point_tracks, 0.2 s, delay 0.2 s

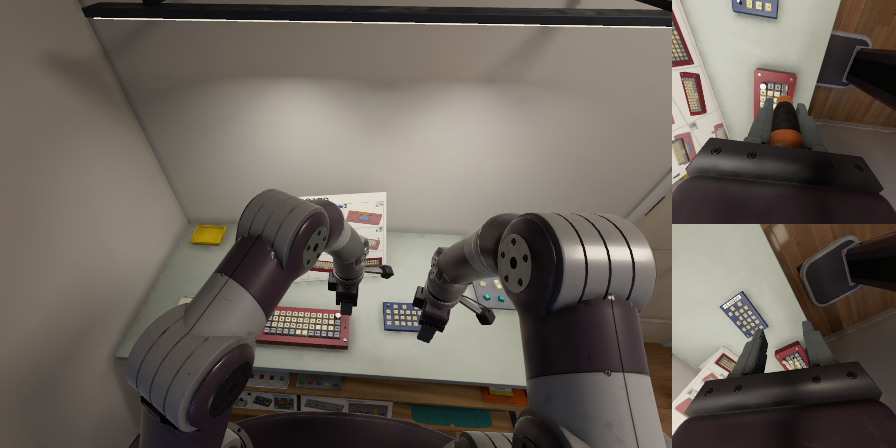R 208 231 695, 0 71 71, -39 65 -65, 50. L 28 205 781, 0 70 71, -11 71 -70, 31. Base. Head 4 45. Camera 1769, 0 -70 -71
0: (438.7, 296.0, 0.610)
1: (428.8, 311.2, 0.718)
2: (422.9, 338.0, 0.672)
10: (347.5, 276.0, 0.695)
11: (345.2, 311.9, 0.763)
12: (346.8, 294.4, 0.798)
base: (0.000, 0.000, 0.000)
head: (0.062, 0.793)

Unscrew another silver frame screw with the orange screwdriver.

0: (438.7, 296.2, 0.610)
1: (428.8, 311.3, 0.718)
2: (422.9, 338.1, 0.672)
10: (347.5, 270.7, 0.707)
11: (342.8, 299.6, 0.789)
12: (349.2, 296.0, 0.797)
